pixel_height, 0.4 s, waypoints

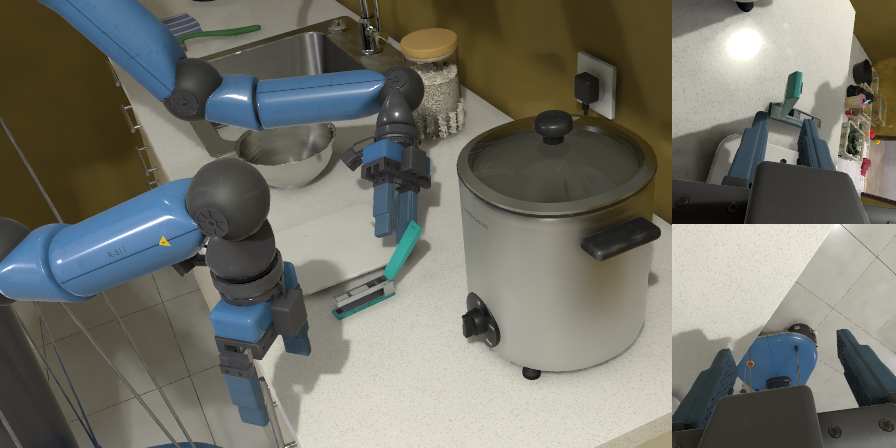R -156 596 624, 0 100 0, -39 0 -92, 94. L -18 657 953, -15 59 -80, -68 -65 -35, 30. Camera 726, -9 55 83, 99 15 0

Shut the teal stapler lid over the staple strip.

R275376130 L404245064500500500498
